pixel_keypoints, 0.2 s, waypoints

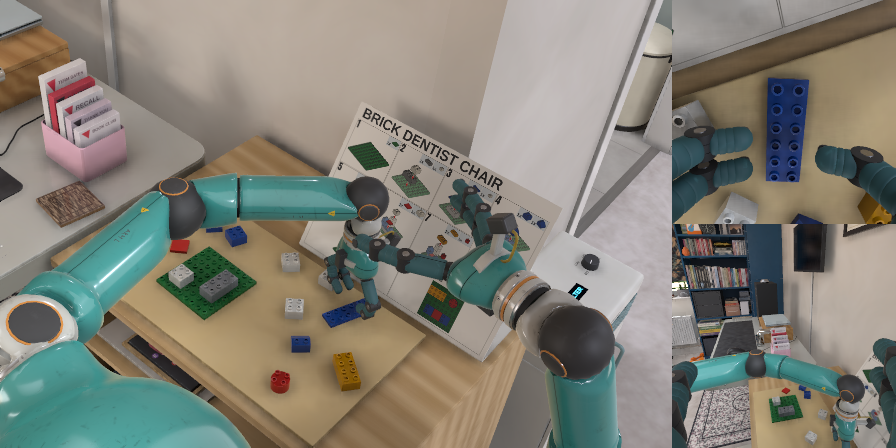R 92 -5 977, -62 -52 59, 79 -38 49, 126, tips 0 -75 146, 12 74 147, -12 74 147. L 27 136 1505, -9 75 66, 50 60 -62, 41, tips 0 29 129, 12 -28 130, -12 -28 130. Base. Camera 1140, 9 -74 -67

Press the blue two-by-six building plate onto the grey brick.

R654578500t500500500 L521550507522641506504604508t500500500i500500500m500499500 B500500500
